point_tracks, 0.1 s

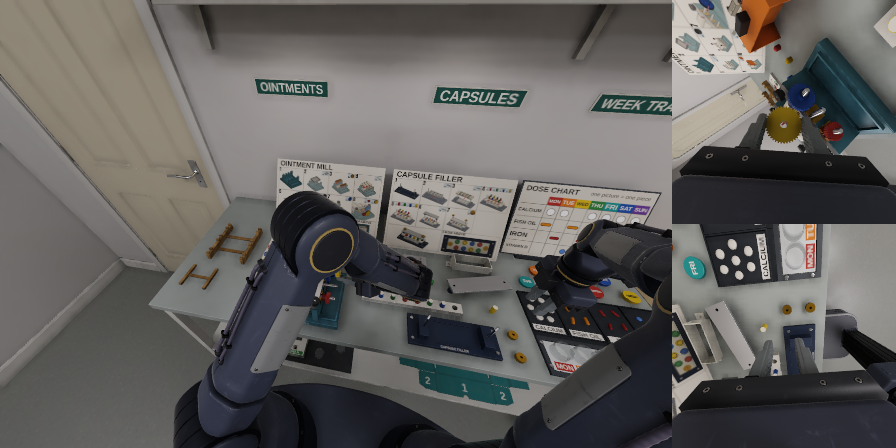R 492 195 567, -1 72 69, -18 68 -71, 31. L 16 127 667, -70 0 71, 1 100 1, 49. Base. Camera 707, 0 -72 -69
0: (570.0, 274.7, 0.484)
1: (530.9, 293.3, 0.585)
2: (539.9, 312.4, 0.549)
10: (374.9, 273.7, 0.582)
11: (340.6, 279.0, 0.667)
12: (340.5, 255.2, 0.666)
base: (0.000, 0.000, 0.000)

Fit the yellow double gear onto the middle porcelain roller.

10: (383.9, 292.4, 0.591)
11: (347.3, 290.4, 0.674)
12: (349.3, 270.3, 0.673)
